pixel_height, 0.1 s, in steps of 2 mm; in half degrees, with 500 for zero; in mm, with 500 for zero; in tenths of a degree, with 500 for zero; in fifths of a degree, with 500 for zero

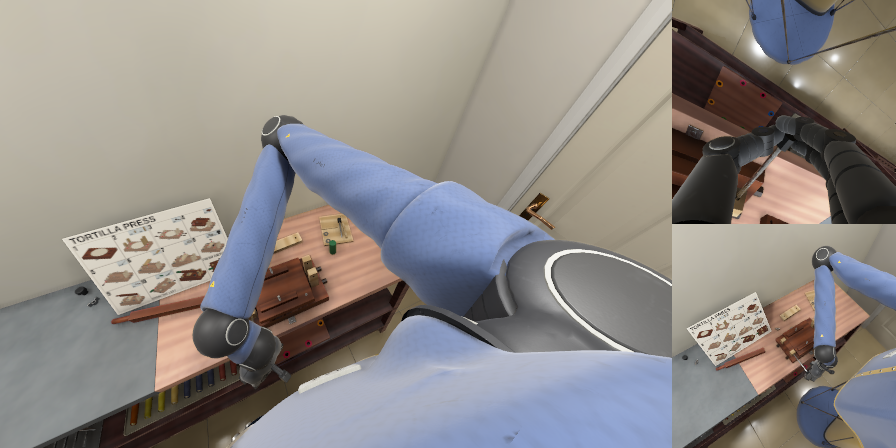R -208 767 120, -18 98 4, -56 -6 -83, 0, tips 0 -10 175, 15 -1 172, -15 20 180. Base. Head -30 49. Camera 1702, 0 75 66, 100 0 0

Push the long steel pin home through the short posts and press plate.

R264362468500500500500t500524486i500492496m500468486 B500500500
